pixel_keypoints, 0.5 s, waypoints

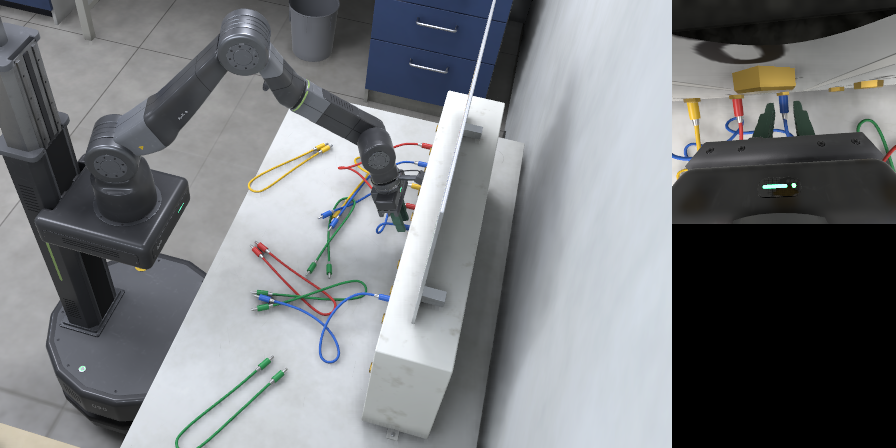R 158 -6 1729, 31 69 66, -26 72 -64, 26. Base. Camera 2190, 6 -65 -76

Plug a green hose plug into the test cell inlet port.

R525431475542490466528505470
